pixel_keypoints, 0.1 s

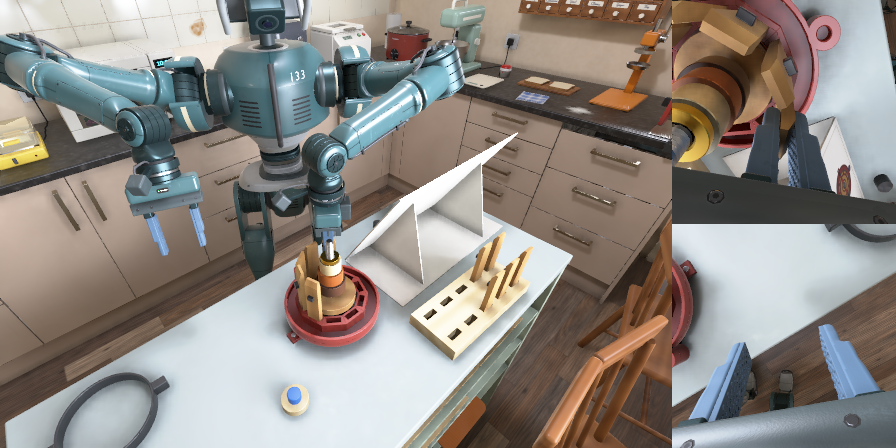R -280 35 627, 13 92 37, -94 24 -26, 55. L -16 45 712, 2 77 63, -7 -63 77, 9. Base. Camera 617, -2 -78 -63

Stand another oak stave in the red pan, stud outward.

L489461501491522507492542494 B500500500
